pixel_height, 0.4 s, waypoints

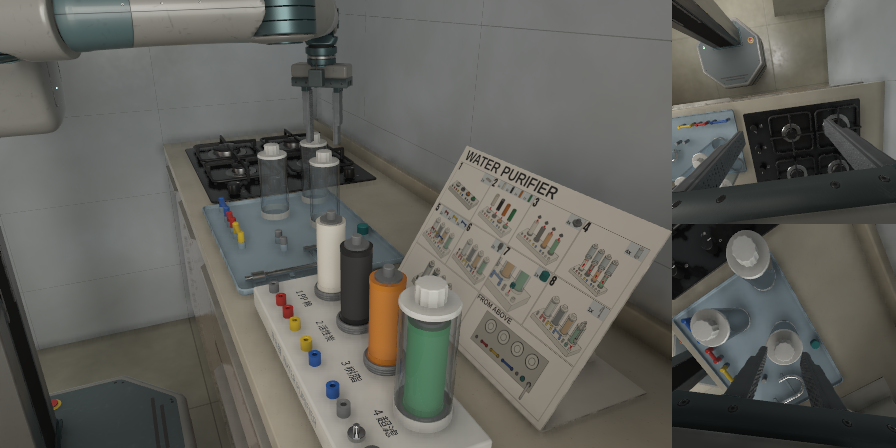R -32 309 1196, 0 100 0, 95 0 -31, 54. L -472 81 1530, 0 100 0, -38 0 93, 128. Base. Camera 532, 0 40 91, 100 1 0

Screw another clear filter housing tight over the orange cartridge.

R323152186500500501500 L163025452500500500500 B500500500
